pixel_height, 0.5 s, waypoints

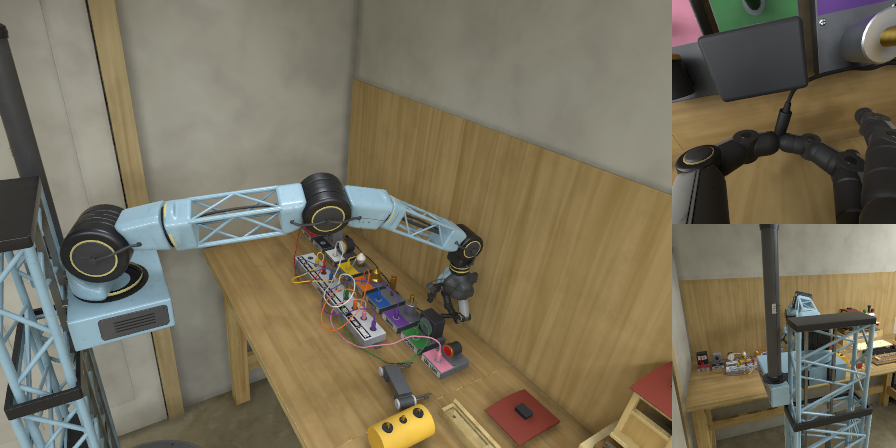R 413 909 1112, 6 100 5, -27 -3 96, 0, tips 0 -17 157, 30 95 176, 0 3 159, -30 94 176. Base. Camera 973, 2 47 88, 100 -5 0

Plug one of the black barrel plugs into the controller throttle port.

R462287183501501492500t500509496i500500500m500484489r500500499 B500500500
